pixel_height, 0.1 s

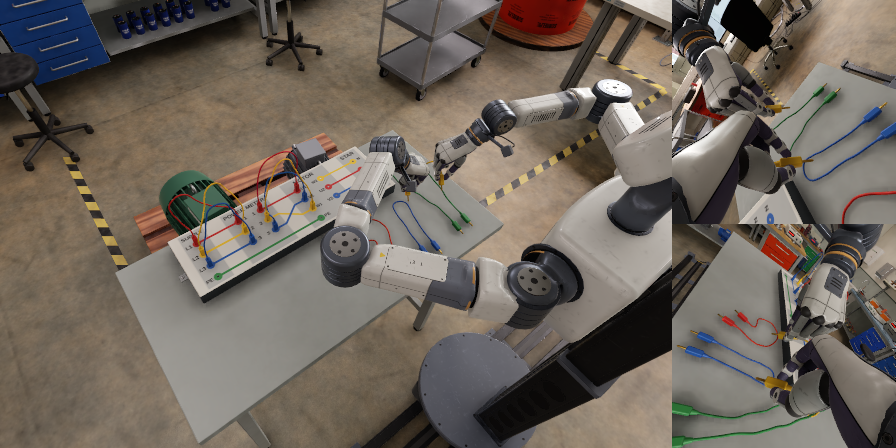R 332 891 827, -12 99 -3, -95 -12 -27, 2, tips 17 35 124, 16 58 125, 6 45 63, -10 42 56, -22 42 51. L 231 893 783, -6 99 13, -91 0 -41, 2, tips 13 -34 124, 16 -57 125, 7 -46 63, -10 -43 56, -22 -42 51. Base. Camera 1043, 2 81 59, 100 -2 0

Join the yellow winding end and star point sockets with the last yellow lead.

R439173155517494505498t501511497i502490496m500500500r500500500l501499500 L406186152517494506498t502487496i502513495m500501501r500501500l501501500 B500500500
